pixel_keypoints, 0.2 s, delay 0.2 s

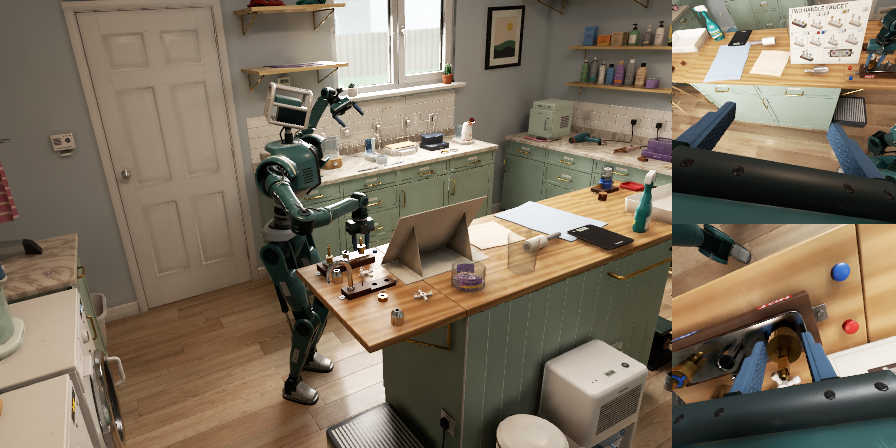R 106 97 2014, 5 92 38, 94 -17 29, 43. L 86 -543 2449, 62 71 -33, -79 55 -27, 110. Base. Camera 1811, -6 -92 -38

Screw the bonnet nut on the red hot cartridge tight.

R523493500522537491526528509 L501320500 B500500500
